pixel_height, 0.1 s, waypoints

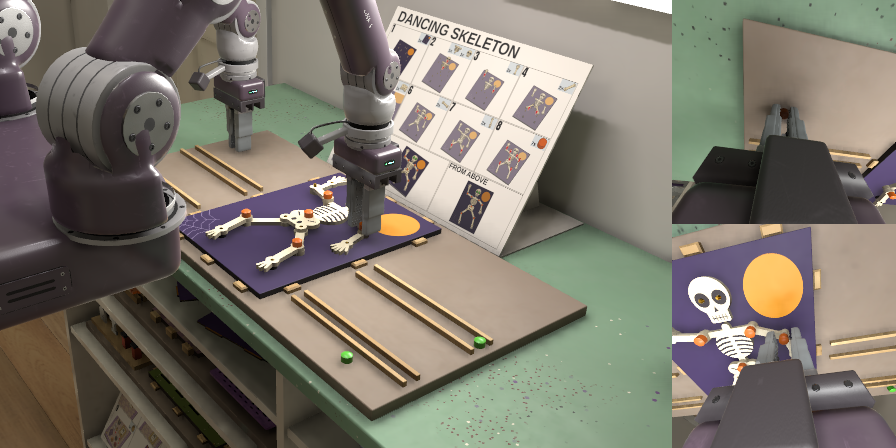R 53 560 1100, 0 100 0, 60 0 -80, 22. L -161 579 1442, -1 100 -1, 60 0 -80, 13. Base. Camera 610, 1 46 89, 100 -2 0

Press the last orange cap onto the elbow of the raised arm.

R363219051501500500500 L239141030500500500487 B500500500
